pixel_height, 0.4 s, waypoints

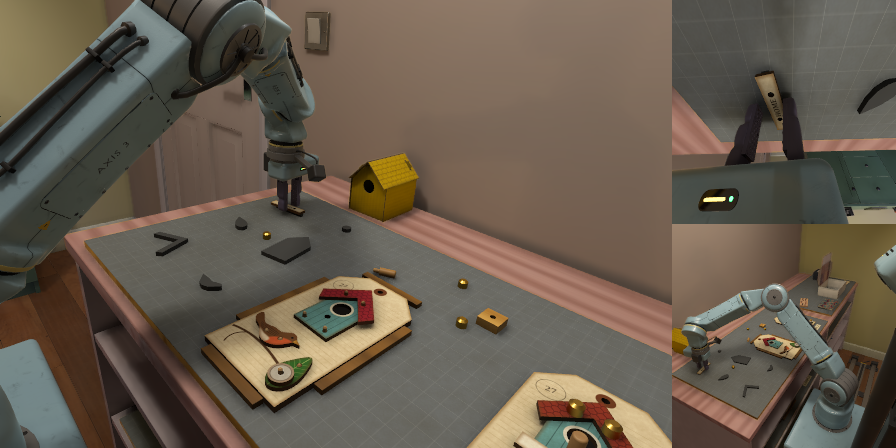R -79 299 762, 0 100 -1, -58 -1 -81, 26. Base. Camera 332, 3 40 91, 100 -7 0

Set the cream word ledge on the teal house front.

R284202033500501499474 B500500500
